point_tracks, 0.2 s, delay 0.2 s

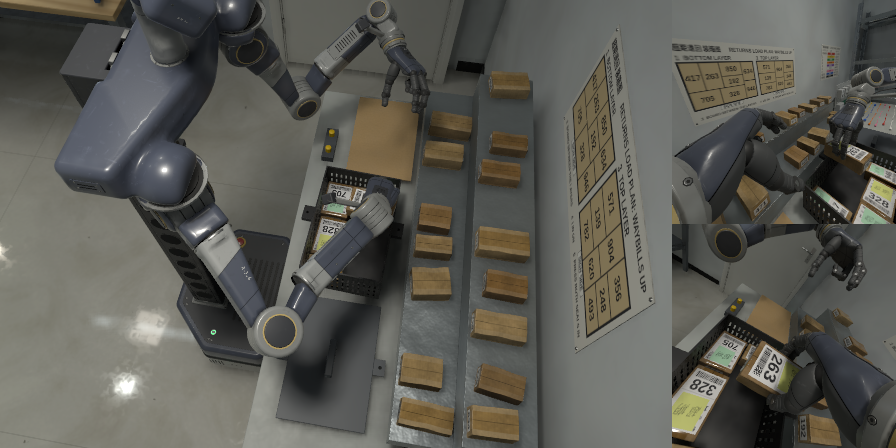R 89 -48 1302, -2 34 94, 30 -89 33, 62, tips 15 9 124, 24 86 126, 7 85 125, -10 43 56, -22 42 51. L 161 -296 1297, -13 95 29, -72 -29 63, 83, tips 15 2 124, 24 -95 126, 6 -96 126, -10 -40 66, -21 -39 60. Base. Camera 1312, 0 -47 -88
0: (375.3, 183.6, 1.189)
1: (366.0, 218.3, 1.288)
2: (375.3, 189.3, 1.316)
3: (0.015, 0.009, 0.124)
4: (0.024, 0.086, 0.126)
5: (0.007, 0.085, 0.125)
6: (-0.010, 0.043, 0.056)
7: (-0.022, 0.042, 0.051)
10: (408.1, 52.9, 1.262)
11: (383.8, 100.5, 1.329)
12: (417.0, 106.6, 1.265)
13: (0.015, 0.002, 0.124)
14: (0.024, -0.095, 0.126)
15: (0.006, -0.096, 0.126)
16: (-0.010, -0.040, 0.066)
17: (-0.021, -0.039, 0.060)
base: (0.000, 0.000, 0.000)

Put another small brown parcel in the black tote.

0: (368.4, 184.6, 1.242)
1: (363.2, 220.9, 1.332)
2: (368.1, 198.8, 1.363)
3: (0.015, 0.021, 0.124)
4: (0.024, 0.082, 0.126)
5: (0.006, 0.078, 0.124)
7: (-0.021, 0.041, 0.051)
10: (408.0, 52.8, 1.262)
11: (383.8, 100.4, 1.329)
12: (416.9, 106.5, 1.265)
17: (-0.021, -0.039, 0.059)
